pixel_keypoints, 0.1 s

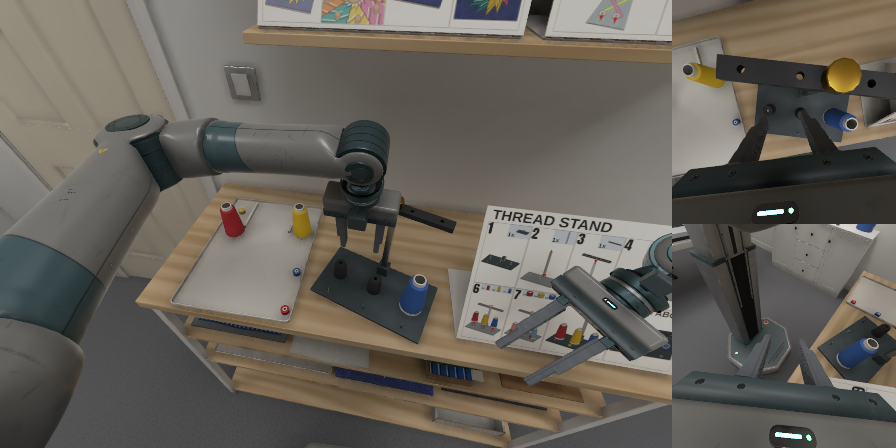R 296 220 457, -72 65 26, -36 -66 66, 49. L 53 41 613, 6 54 84, 97 17 -18, 60. Base. Head 6 45. Camera 626, 0 -70 -71

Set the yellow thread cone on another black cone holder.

R749639500 L494460566514512557481502555 B500500500
